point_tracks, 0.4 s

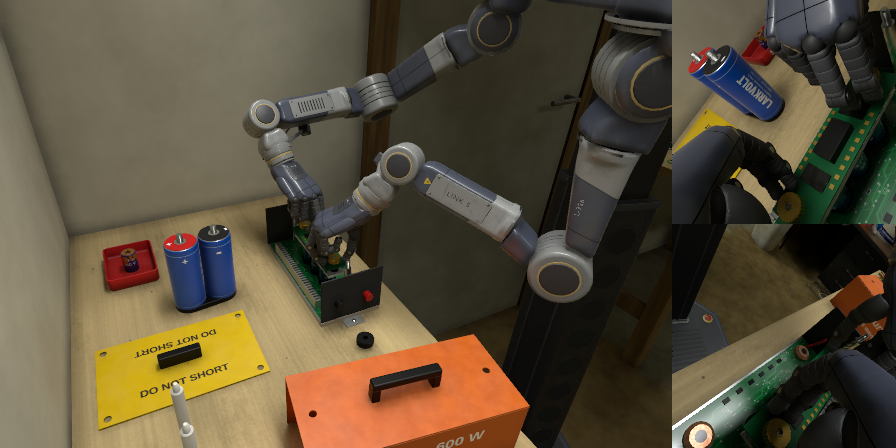R -67 -5 1006, -3 86 52, 75 36 -56, 26, tips 15 26 125, 24 67 125, 6 68 125, -10 40 65, -21 38 58. L -3 63 897, -2 86 52, 100 3 -2, 27, tips 15 -26 125, 24 -68 126, 6 -68 125, -10 -40 64, -22 -40 59. Base. Camera 611, 3 -86 -51
0: (304.1, 170.7, 0.944)
1: (297.1, 216.9, 1.019)
2: (312.1, 224.4, 0.993)
3: (0.015, 0.026, 0.125)
4: (0.024, 0.067, 0.125)
5: (0.006, 0.068, 0.125)
6: (-0.010, 0.040, 0.065)
7: (-0.021, 0.038, 0.058)
10: (334.5, 201.1, 0.835)
11: (345.6, 255.5, 0.896)
12: (321.6, 254.7, 0.897)
13: (0.015, -0.026, 0.125)
14: (0.024, -0.068, 0.126)
15: (0.006, -0.068, 0.125)
16: (-0.010, -0.040, 0.064)
17: (-0.022, -0.040, 0.059)
base: (0.000, 0.000, 0.000)

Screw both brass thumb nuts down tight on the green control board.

0: (303.4, 170.6, 0.944)
1: (293.6, 220.3, 1.006)
2: (314.4, 221.0, 1.006)
6: (-0.010, 0.040, 0.066)
7: (-0.021, 0.039, 0.059)
10: (334.1, 201.0, 0.835)
11: (342.2, 251.0, 0.909)
12: (323.5, 259.3, 0.884)
15: (0.006, -0.067, 0.125)
16: (-0.010, -0.040, 0.066)
17: (-0.021, -0.039, 0.060)
